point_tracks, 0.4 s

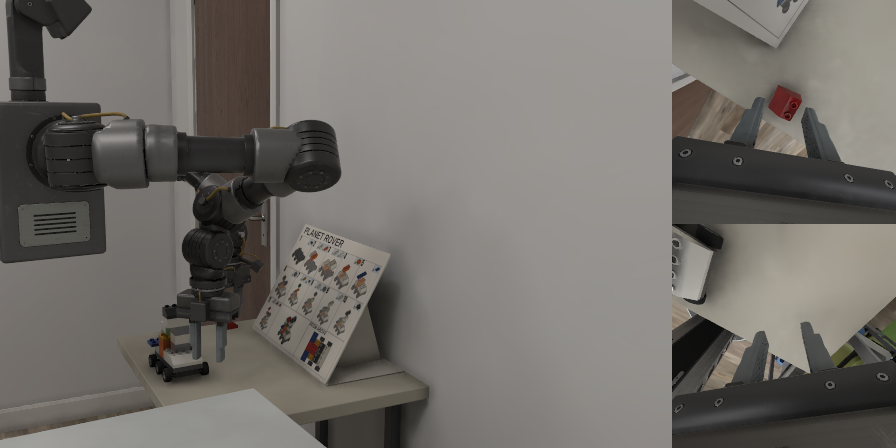R -247 251 1395, -2 99 16, 97 6 -25, 39. L -274 228 1855, -1 99 16, -62 12 -78, 44. Base. Camera 571, 1 -99 -16
0: (207.1, 292.6, 1.376)
1: (193.8, 351.1, 1.402)
2: (221.6, 354.4, 1.387)
10: (228.1, 265.9, 1.836)
11: (219.5, 314.1, 1.831)
12: (237.7, 308.8, 1.880)
base: (0.000, 0.000, 0.000)

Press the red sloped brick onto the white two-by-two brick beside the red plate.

0: (207.0, 292.5, 1.376)
1: (193.7, 351.1, 1.402)
2: (221.6, 354.3, 1.387)
10: (228.1, 265.3, 1.836)
11: (222.2, 314.3, 1.824)
12: (234.9, 307.4, 1.887)
